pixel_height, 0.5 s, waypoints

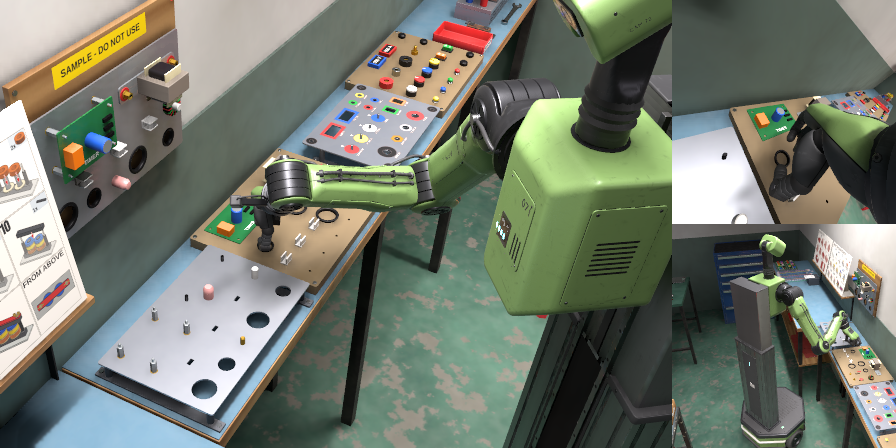R -63 968 1135, -7 100 -2, -19 0 98, 25, tips 17 19 106, 16 75 108, 7 44 74, -10 40 66. Base. Camera 1011, 5 63 77, 100 -8 0

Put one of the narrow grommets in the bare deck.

R267234027503514492499t500500501i500500500m500500500r500500500 B500500500
